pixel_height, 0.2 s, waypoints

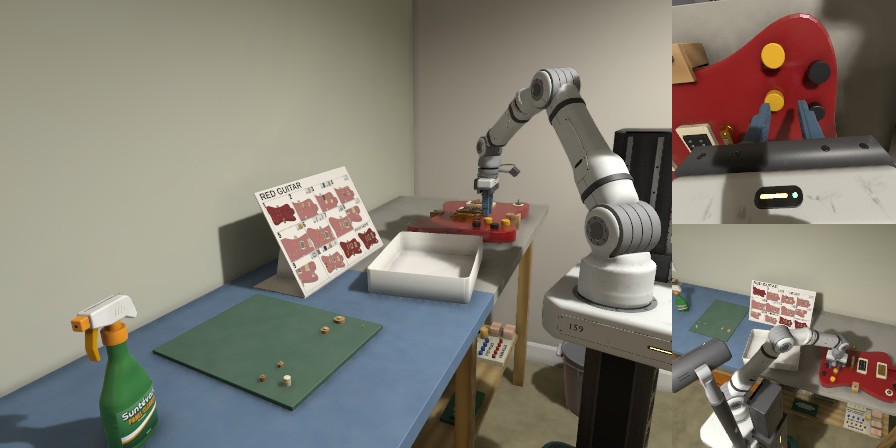R 503 407 1545, 0 100 0, -52 0 -85, 35. Base. Camera 501, -1 26 96, 100 5 0

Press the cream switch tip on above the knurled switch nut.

R481208114500499500500 B500500500
